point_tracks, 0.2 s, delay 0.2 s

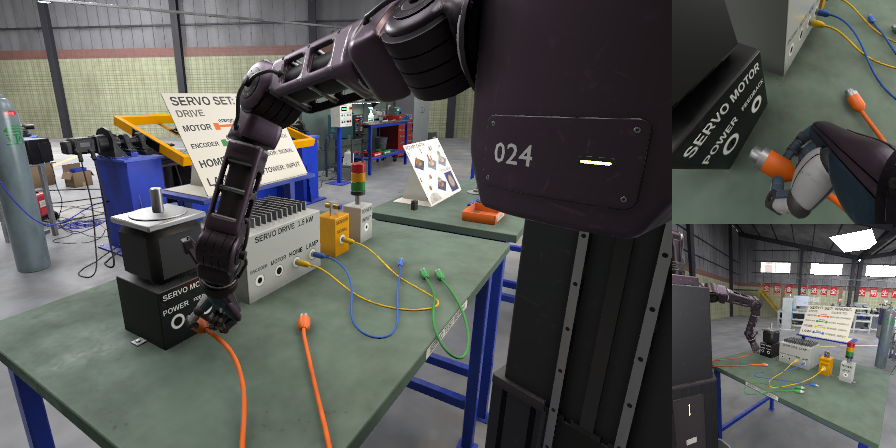R -253 199 775, -60 79 10, 50 27 82, 11, tips 15 21 92, 15 53 93, 6 37 52, -8 36 47, -18 35 43. Base. Camera 471, -1 -96 -29
0: (236.9, 279.4, 0.763)
1: (193.6, 328.8, 0.763)
2: (206.5, 329.7, 0.788)
3: (0.015, 0.021, 0.092)
4: (0.015, 0.053, 0.093)
5: (0.006, 0.037, 0.052)
6: (-0.008, 0.036, 0.047)
7: (-0.018, 0.035, 0.043)
base: (0.000, 0.000, 0.000)

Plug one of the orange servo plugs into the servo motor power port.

0: (226.1, 278.8, 0.790)
1: (188.8, 330.6, 0.786)
2: (196.7, 331.1, 0.803)
3: (0.015, 0.036, 0.085)
4: (0.019, 0.035, 0.082)
5: (0.005, 0.038, 0.052)
6: (-0.009, 0.036, 0.047)
